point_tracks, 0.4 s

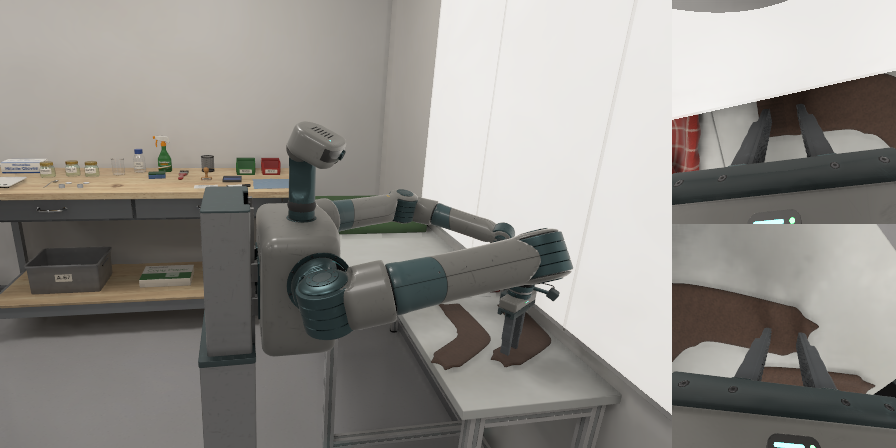R 495 349 1313, -4 95 31, -72 19 -67, 39. L 604 272 1569, 27 91 33, 11 31 -94, 40. Base. Camera 1536, 4 -95 -31
0: (515.4, 308.0, 1.275)
1: (513.4, 341.8, 1.333)
2: (503.6, 349.4, 1.293)
10: (507.3, 272.2, 1.530)
11: (516.5, 307.1, 1.541)
12: (508.2, 298.7, 1.597)
base: (0.000, 0.000, 0.000)

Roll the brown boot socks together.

0: (514.0, 314.7, 1.282)
1: (512.4, 348.0, 1.339)
2: (502.5, 355.8, 1.300)
10: (506.8, 277.3, 1.535)
11: (516.1, 312.0, 1.546)
12: (507.9, 303.5, 1.603)
